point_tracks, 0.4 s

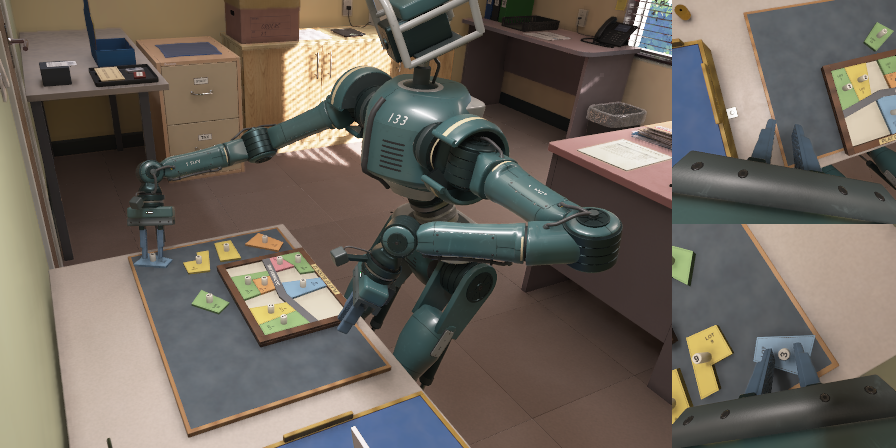R -471 76 1496, 2 100 6, -99 2 -12, 28. L 17 182 1091, -46 77 43, 2 -48 88, 24. Base. Camera 838, 4 -88 -48
0: (150.1, 206.0, 1.489)
1: (161.3, 252.4, 1.498)
2: (142.2, 252.9, 1.493)
10: (375.4, 272.9, 1.039)
11: (344.0, 312.8, 1.110)
12: (344.0, 327.4, 1.072)
base: (0.000, 0.000, 0.000)

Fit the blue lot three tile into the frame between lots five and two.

0: (150.1, 206.0, 1.489)
1: (157.1, 252.5, 1.497)
2: (146.4, 252.8, 1.494)
